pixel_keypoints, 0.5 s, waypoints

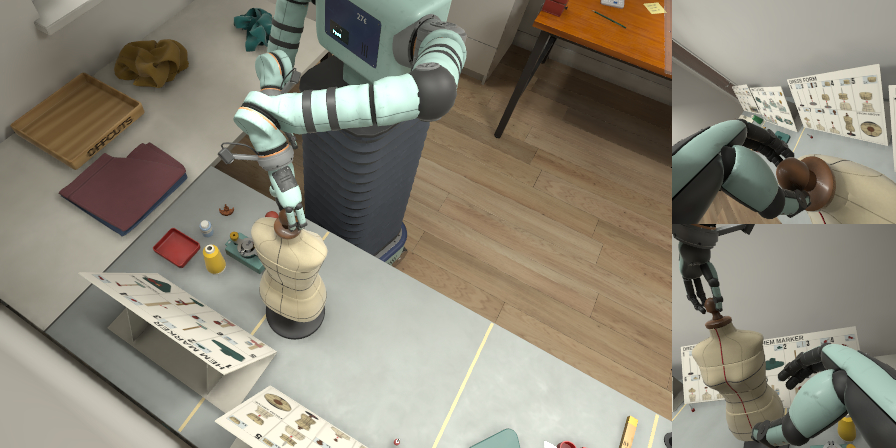R -123 -168 1118, 52 84 15, -76 54 -37, 50, tips 13 8 105, 17 71 105, 3 70 105. L -92 -14 929, -3 52 85, -55 -72 42, 34, tips 12 -16 104, 20 -63 106, 5 -62 105. Base. Camera 1263, 3 -53 -85

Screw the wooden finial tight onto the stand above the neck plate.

R418323500459379501433403498t500500500i500500500m500500500 L448430498443474496461499500t500500500i500500500 B500500500
